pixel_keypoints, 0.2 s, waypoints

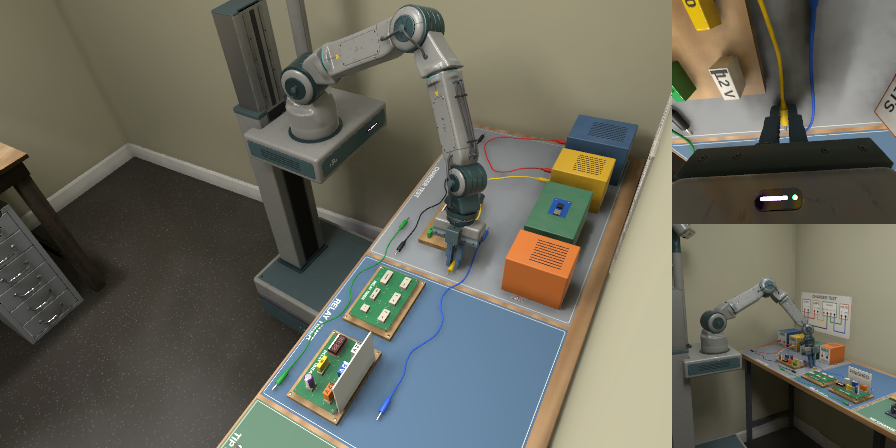R 288 93 1213, 0 86 52, 83 29 -47, 10. Camera 948, -13 -72 -68

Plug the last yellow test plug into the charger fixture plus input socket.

R639447467628512467637516471
